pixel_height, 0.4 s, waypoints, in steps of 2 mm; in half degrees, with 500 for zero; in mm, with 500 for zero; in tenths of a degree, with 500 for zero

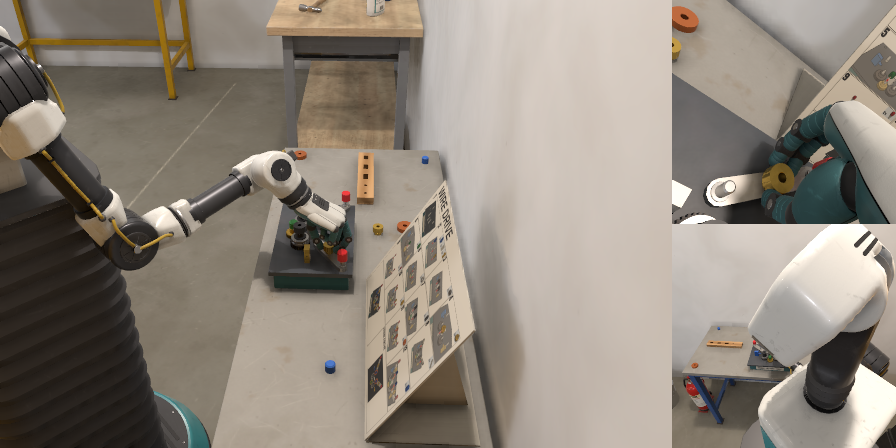R -19 810 1092, 1 100 2, 100 -1 -6, 18, tips 16 31 124, 23 64 125, 5 64 124, -10 42 57, -22 41 51. Base. Camera 1696, 0 57 82, 100 0 0

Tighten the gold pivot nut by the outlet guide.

R328244444498542499485t500509498i500494498m501495498r500501500l501499500 B500500500
